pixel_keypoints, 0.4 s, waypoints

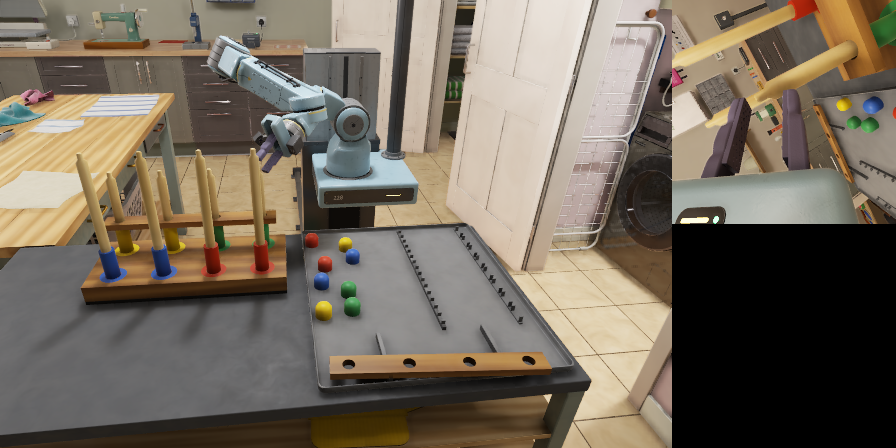R -158 -131 1020, -47 78 -42, 24 57 79, 30. Base. Camera 1478, 1 -87 -49

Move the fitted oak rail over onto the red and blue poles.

R480398521441428526446452522 B500500500
